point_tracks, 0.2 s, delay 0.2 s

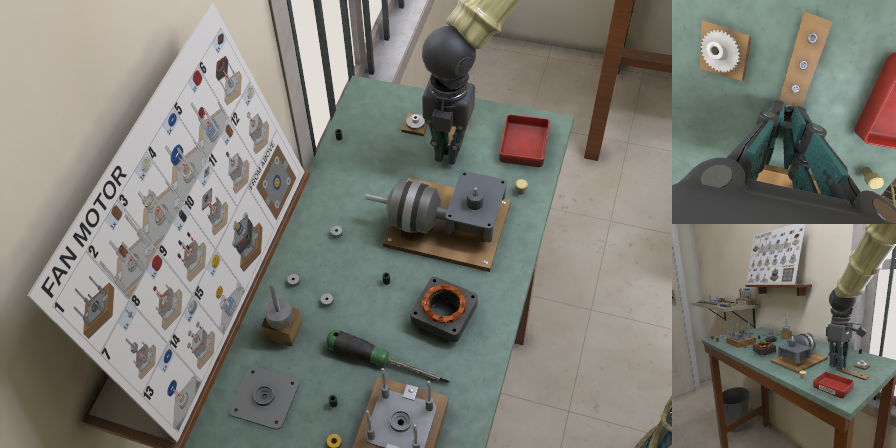R 205 -140 1635, 10 59 80, 94 22 -28, 12. Camera 1278, -9 -59 -80
0: (447.7, 99.9, 1.538)
1: (439.0, 144.2, 1.639)
2: (455.9, 147.6, 1.630)

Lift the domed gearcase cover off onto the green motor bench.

0: (448.2, 98.8, 1.536)
1: (436.6, 142.6, 1.639)
2: (459.4, 147.3, 1.627)
